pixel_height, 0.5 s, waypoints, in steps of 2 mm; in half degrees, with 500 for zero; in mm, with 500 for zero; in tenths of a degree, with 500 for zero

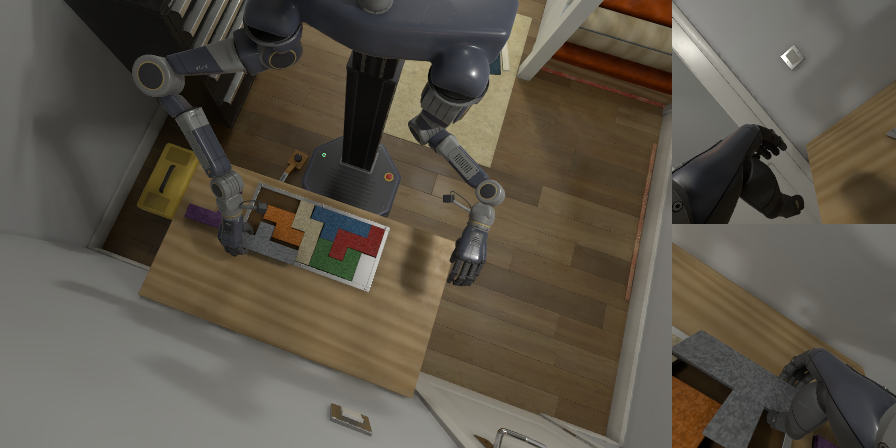R -281 1083 161, 14 99 -5, -30 -1 -95, 42, tips 15 16 124, 21 74 126, 4 73 125, -13 73 121, -28 69 109. L 341 985 66, -19 80 -57, 28 60 75, 68, tips 15 -6 124, 21 -88 126, 4 -88 125, -13 -89 121, -28 -91 108. Base. Camera 1956, 0 98 20, 100 -1 0

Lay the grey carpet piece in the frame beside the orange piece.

R245236435500500500485t503541486i500476493m501486496r500496499l500501500 L452268485501500501501t500500500i500500500m500500500r500500500l500500500 B500500500
